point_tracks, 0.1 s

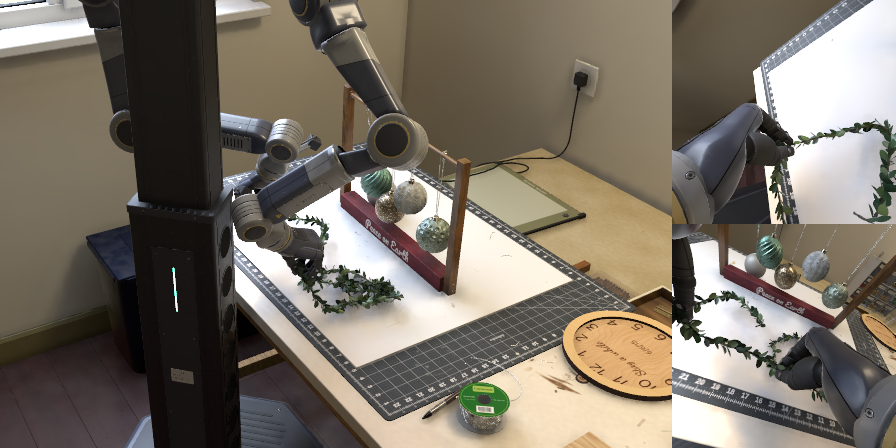R -76 89 1740, -7 69 72, 88 -29 37, 0, tips 14 40 125, 17 49 125, 4 46 124, -12 47 122, -27 49 109. L -156 -11 1860, 6 91 42, 69 26 -67, 0, tips 16 -38 126, 20 -53 126, 4 -53 126, -13 -47 122, -28 -49 109. Camera 1088, 3 -86 -51
0: (300.6, 226.1, 1.654)
1: (293.4, 268.1, 1.737)
2: (302.3, 265.1, 1.744)
3: (0.014, 0.040, 0.125)
4: (0.017, 0.049, 0.125)
5: (0.004, 0.046, 0.124)
6: (-0.012, 0.047, 0.122)
7: (-0.027, 0.049, 0.109)
10: (257.6, 166.4, 1.809)
11: (266.2, 219.1, 1.853)
12: (260.3, 216.7, 1.866)
13: (0.016, -0.038, 0.126)
14: (0.020, -0.053, 0.126)
15: (0.004, -0.053, 0.126)
16: (-0.013, -0.047, 0.122)
17: (-0.028, -0.049, 0.109)

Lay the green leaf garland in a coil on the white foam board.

0: (300.4, 226.0, 1.654)
1: (293.4, 268.0, 1.737)
2: (302.2, 265.0, 1.744)
3: (0.018, 0.063, 0.116)
4: (0.019, 0.036, 0.120)
5: (0.004, 0.042, 0.122)
7: (-0.028, 0.049, 0.109)
10: (257.5, 165.1, 1.809)
11: (265.6, 218.5, 1.849)
12: (260.9, 215.9, 1.864)
13: (0.017, -0.063, 0.116)
14: (0.020, -0.038, 0.121)
15: (0.005, -0.046, 0.122)
